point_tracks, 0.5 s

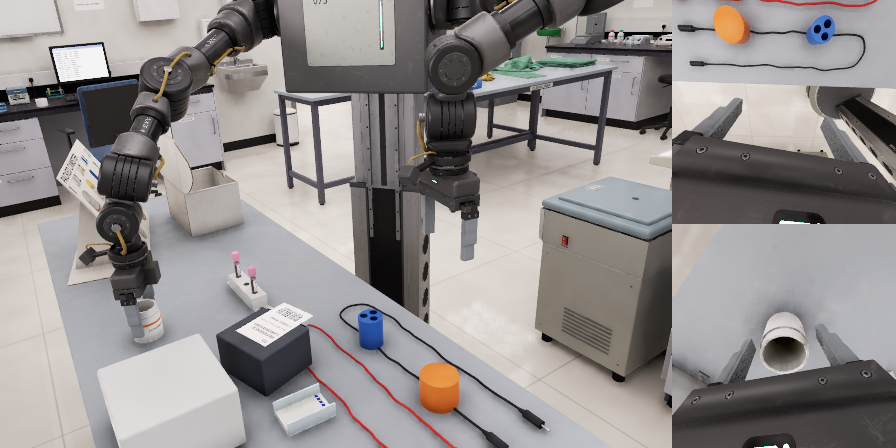R -374 182 1025, 7 92 39, -8 -38 92, 85. L 187 25 889, 6 92 39, -36 -34 87, 110. Base. Camera 580, -6 -92 -38
0: (129.9, 261.5, 0.978)
1: (136.0, 331.7, 0.977)
2: (149.9, 302.4, 1.073)
10: (447.3, 169.9, 0.842)
11: (426.4, 224.8, 0.945)
12: (468.1, 253.0, 0.832)
base: (0.000, 0.000, 0.000)

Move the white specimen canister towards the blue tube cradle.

0: (131.3, 265.2, 0.982)
1: (137.2, 335.2, 0.980)
2: (151.0, 305.8, 1.076)
10: (447.4, 169.8, 0.843)
11: (426.5, 224.8, 0.945)
12: (468.1, 252.9, 0.832)
